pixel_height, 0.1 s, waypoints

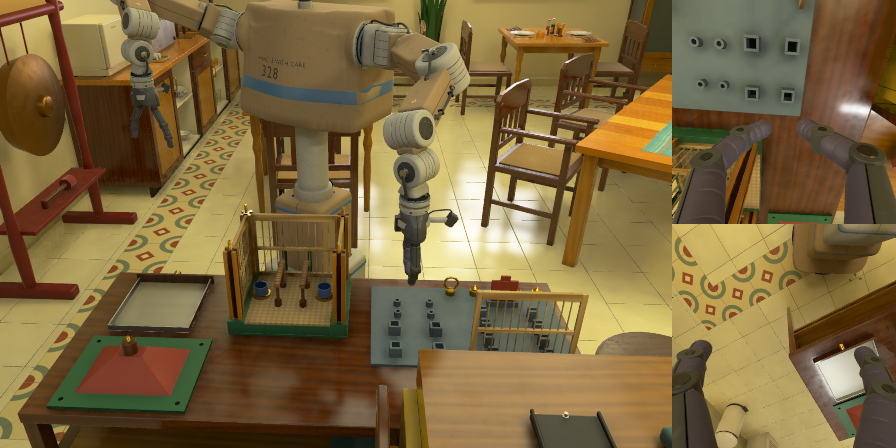R -519 526 1519, 0 100 1, 83 0 -56, 126, tips 0 -74 146, 0 74 147. L 147 640 992, 0 100 0, 6 0 -100, 22, tips 0 20 146, 0 -19 147. Base. Camera 854, 0 47 88, 100 1 0

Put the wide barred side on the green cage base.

R152137328499500500500i500500500 L410272213500499500501t500501500i500500500 B472543491
